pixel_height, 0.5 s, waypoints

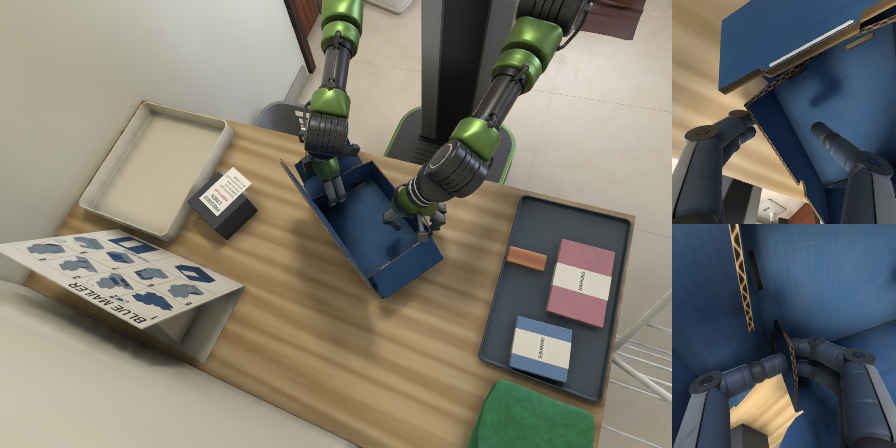R -173 847 440, -1 95 -32, 44 -28 -85, 0, tips 0 -4 124, 12 8 132, -12 9 131. L 18 831 347, 0 100 0, -100 0 -1, 55, tips 0 39 145, 12 -27 145, -12 -39 147. Base. Camera 884, -17 90 39, 98 19 0

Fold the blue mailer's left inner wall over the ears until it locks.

R332195038500500500500t500515487i500484490m500484490 L415223053500500500499t500500500i500501500m500500500 B500500500
